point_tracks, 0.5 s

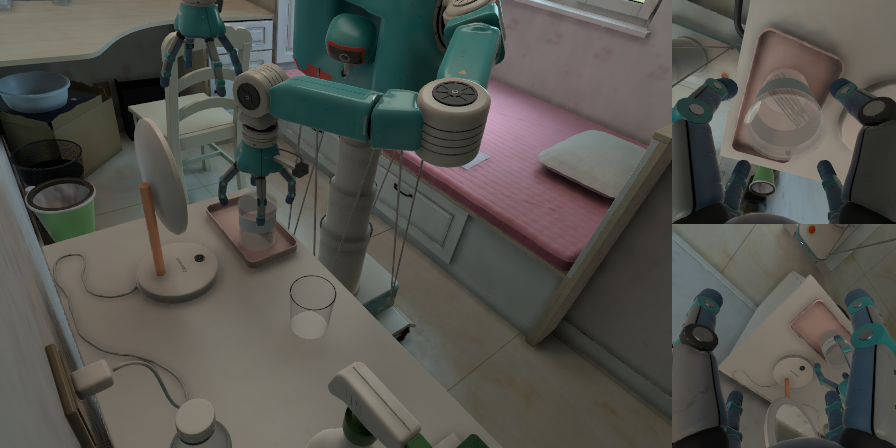R -248 -277 800, -12 78 61, 61 55 -58, 126, tips 0 -73 123, 72 0 123, 0 72 123, -72 0 123. L -147 -46 799, -15 76 64, 23 65 -72, 104, tips 0 59 123, 59 0 123, 0 -59 123, -59 0 123. Camera 574, 12 -78 -61
0: (197.6, 5.1, 0.727)
1: (186.8, 62.3, 0.842)
2: (220.4, 89.5, 0.758)
3: (0.000, -0.073, 0.123)
4: (0.072, 0.000, 0.123)
5: (0.000, 0.072, 0.123)
6: (-0.072, 0.000, 0.123)
10: (258.9, 141.8, 0.722)
11: (259.8, 219.7, 0.754)
12: (253.5, 178.9, 0.844)
13: (0.000, 0.059, 0.123)
14: (0.059, 0.000, 0.123)
15: (0.000, -0.059, 0.123)
16: (-0.059, 0.000, 0.123)

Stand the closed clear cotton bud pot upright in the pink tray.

0: (197.8, 5.0, 0.727)
1: (186.9, 62.2, 0.843)
2: (220.5, 89.3, 0.758)
10: (276.4, 96.6, 0.686)
11: (276.6, 180.6, 0.717)
12: (268.0, 142.0, 0.808)
14: (0.060, 0.000, 0.123)
